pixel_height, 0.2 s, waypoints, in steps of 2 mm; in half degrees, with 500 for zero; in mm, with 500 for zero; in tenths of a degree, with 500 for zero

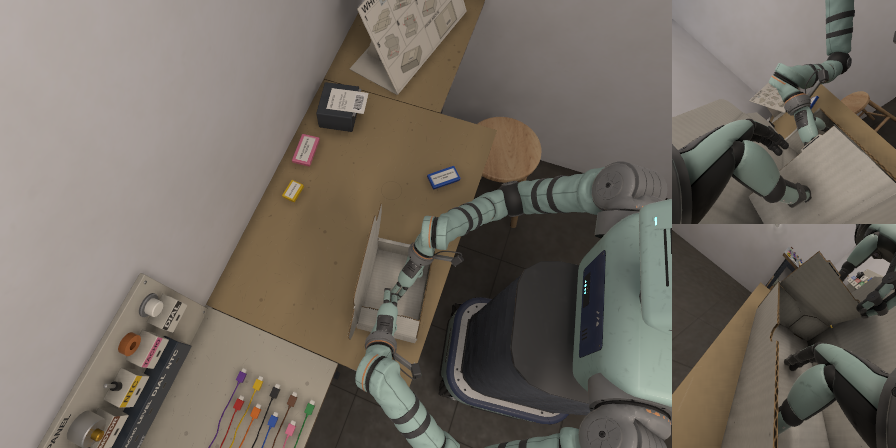R 103 1143 276, 0 100 -1, -69 -1 -72, 81, tips 13 -11 103, 17 89 104, 4 90 105. L 49 1030 189, 6 94 35, -11 35 -93, 53, tips 12 -6 105, 18 -71 105, 4 -72 105. Base. Camera 1977, -7 93 37, 100 8 0

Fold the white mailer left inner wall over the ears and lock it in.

R406284413502500497500t500500501i500500500m500504500 L387327481500502500497t501496499i500500500m500500500 B500500500
